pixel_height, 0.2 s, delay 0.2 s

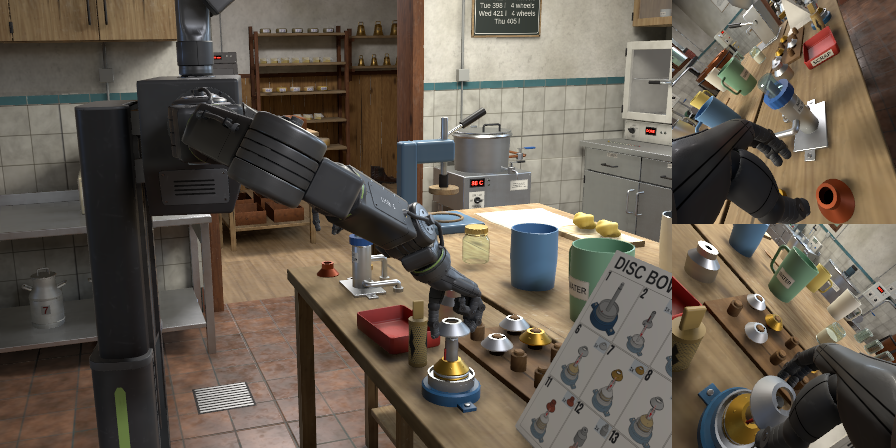R 181 430 1097, 0 100 0, 89 0 45, 53, tips 12 5 105, 20 71 106, 5 71 105, -8 34 48, -18 34 43. L -31 424 1778, 0 100 0, -78 0 62, 44, tips 13 -11 105, 20 -68 106, 5 -68 105, -9 -34 56, -18 -33 50. Base. Camera 546, 0 23 97, 100 2 0

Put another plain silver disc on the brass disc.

R451331108500499500486t500509500i499496500m500496499r500500500l500500500 L326227122500500500501t500500500i500500500m500500500r500500500l500500500 B500500500
